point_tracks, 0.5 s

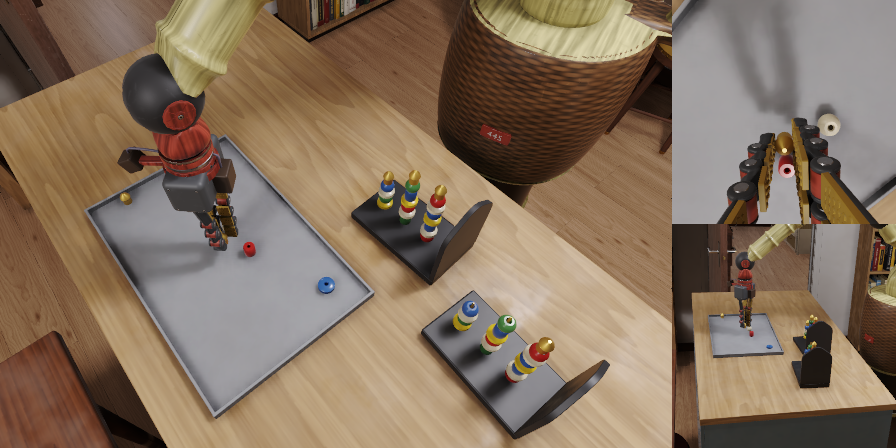R -181 16 717, 0 55 83, 6 -83 55, 15. Base. Camera 668, 0 -55 -83
0: (200.4, 185.7, 0.617)
1: (217.0, 242.8, 0.707)
2: (221.5, 224.1, 0.727)
base: (0.000, 0.000, 0.000)

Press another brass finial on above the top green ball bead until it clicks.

0: (252.1, 171.8, 0.538)
1: (263.4, 233.0, 0.633)
2: (268.3, 221.4, 0.643)
